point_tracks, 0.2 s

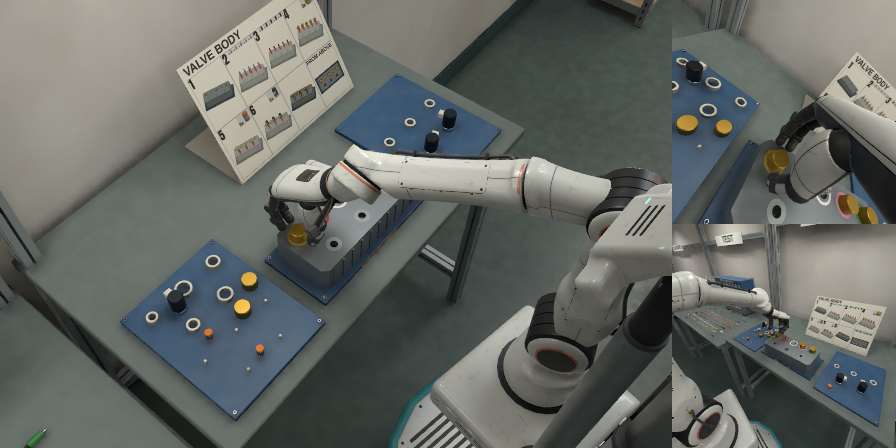R -76 10 1380, -1 57 82, -78 -52 35, 49, tips 21 31 177, 34 101 178, 9 102 178, -14 58 90, -31 56 81. Base. Camera 1224, 0 -59 -81
0: (295.2, 191.5, 1.282)
1: (310.6, 237.0, 1.368)
2: (284.5, 219.0, 1.393)
3: (0.021, 0.031, 0.177)
4: (0.034, 0.101, 0.178)
5: (0.009, 0.102, 0.178)
6: (-0.014, 0.058, 0.090)
7: (-0.031, 0.056, 0.081)
base: (0.000, 0.000, 0.000)

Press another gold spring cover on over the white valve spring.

0: (290.6, 188.6, 1.267)
1: (306.4, 234.8, 1.353)
2: (280.1, 216.6, 1.377)
3: (0.021, 0.032, 0.177)
6: (-0.014, 0.058, 0.093)
7: (-0.031, 0.056, 0.083)
